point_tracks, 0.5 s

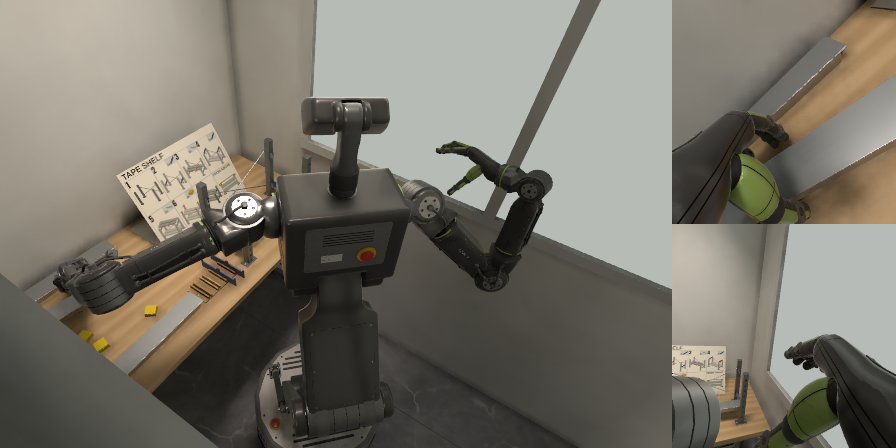R 297 -144 1080, -77 25 58, -20 -97 15, 96, tips 15 -12 123, 21 106 124, 4 106 125, -13 107 122, -28 104 102. L -762 208 1221, -9 73 68, 77 48 -41, 74, tips 15 -3 124, 24 -92 126, 6 -91 125, -10 -40 66, -21 -39 59. Base. Camera 1863, 8 -72 -69
0: (489.5, 154.2, 1.010)
1: (450.3, 190.3, 1.072)
2: (439.9, 149.5, 1.089)
3: (0.015, -0.012, 0.123)
4: (0.021, 0.106, 0.124)
5: (0.004, 0.106, 0.125)
6: (-0.013, 0.107, 0.122)
7: (-0.028, 0.104, 0.102)
10: (70.7, 265.6, 1.139)
11: (93.0, 299.9, 1.202)
12: (77.2, 282.9, 1.241)
13: (0.015, -0.003, 0.124)
14: (0.024, -0.092, 0.126)
15: (0.006, -0.091, 0.125)
16: (-0.010, -0.040, 0.066)
17: (-0.021, -0.039, 0.059)
base: (0.000, 0.000, 0.000)

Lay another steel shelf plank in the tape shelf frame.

0: (489.5, 154.2, 1.011)
1: (450.3, 190.3, 1.072)
2: (439.9, 149.5, 1.089)
10: (71.8, 267.9, 1.146)
11: (93.9, 301.9, 1.209)
12: (78.2, 284.9, 1.248)
13: (0.015, -0.003, 0.125)
